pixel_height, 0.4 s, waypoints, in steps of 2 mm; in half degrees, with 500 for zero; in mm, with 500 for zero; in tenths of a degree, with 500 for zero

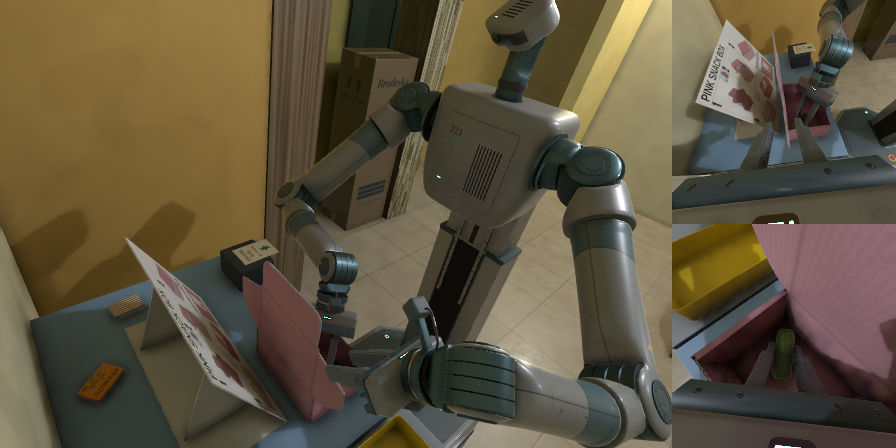R 53 765 520, -9 85 -52, -98 0 18, 33. L 86 532 395, -46 70 54, 77 0 64, 40. Base. Camera 1595, 7 55 83, 99 -13 0

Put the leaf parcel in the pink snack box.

R313381413499499500467 L344364531500500500500 B500500500
